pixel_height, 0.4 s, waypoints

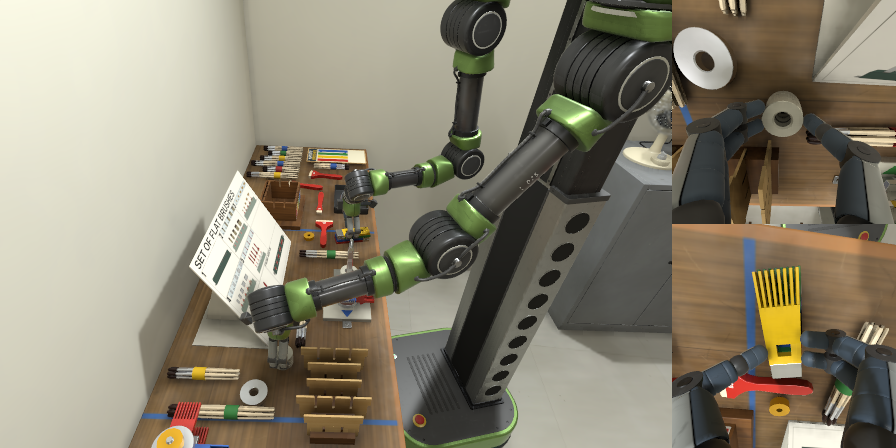R 75 779 1033, 0 100 0, 20 0 -98, 32, tips 0 -25 129, 12 24 130, -12 24 130. L -94 768 549, 0 100 0, 7 0 100, 42, tips 0 30 145, 12 -29 147, -12 -29 147. Base. Camera 808, 2 59 81, 100 -4 0

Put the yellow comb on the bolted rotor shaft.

R348230033500500500488t500509497i500493498m500493498 L282350041500500500480t500476492i500519494m500519494 B500500500
